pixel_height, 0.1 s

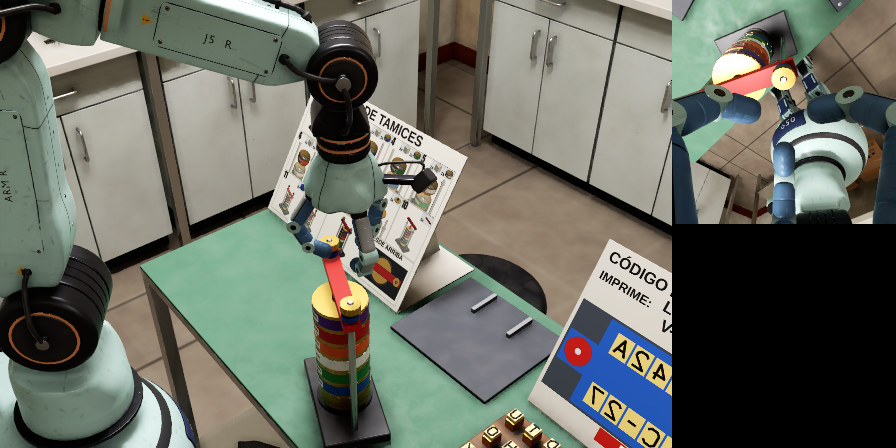R -6 578 717, 1 100 -1, -62 0 -78, 38, tips 0 -27 132, 24 13 132, -23 14 133. Base. Camera 922, -2 59 81, 100 4 0

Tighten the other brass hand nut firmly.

done
